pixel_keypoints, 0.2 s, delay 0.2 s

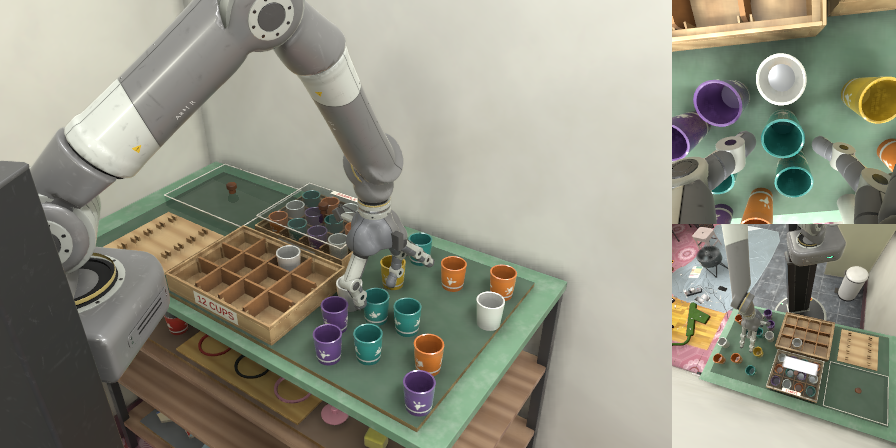R 79 126 1215, 5 85 53, 72 -40 56, 64, tips 0 -45 176, 30 124 157, 0 43 178, -30 125 157. Base. Camera 835, -5 -85 -52

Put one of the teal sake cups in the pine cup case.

R538525505523616503554584506t500499500i500500501m500500500r500500500 B500500500
